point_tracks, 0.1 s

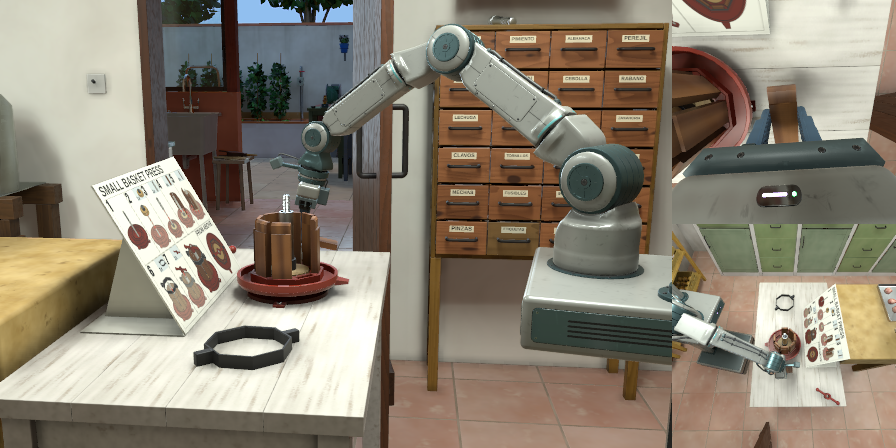R -82 19 1657, -22 95 24, 5 -23 97, 37. Base. Camera 456, 0 -98 -21
0: (310.2, 181.1, 1.628)
1: (298.0, 234.4, 1.629)
2: (300.4, 228.3, 1.685)
base: (0.000, 0.000, 0.000)

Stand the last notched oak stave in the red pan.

0: (327.6, 165.7, 1.618)
1: (307.2, 216.2, 1.627)
2: (310.6, 211.7, 1.672)
